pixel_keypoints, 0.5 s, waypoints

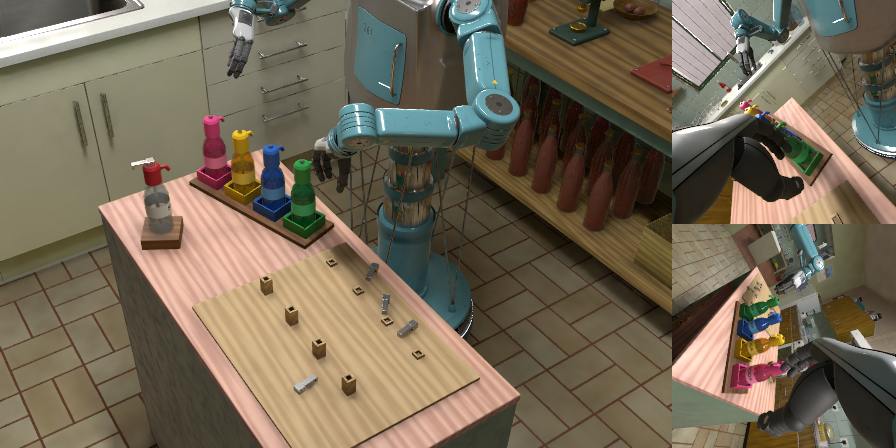R -252 -384 2023, -38 86 35, 22 45 -86, 67, tips 15 6 124, 21 88 126, 4 87 126. L -7 -90 1728, 0 77 63, 57 52 -63, 37, tips 15 -21 124, 24 -73 125, 7 -74 125. Base. Camera 2098, 0 -77 -63

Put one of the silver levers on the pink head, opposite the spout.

R414196500395257500399273500t500500500i500500500 L528434500537509504518497496t500497500i500504500m500505500 B500500500
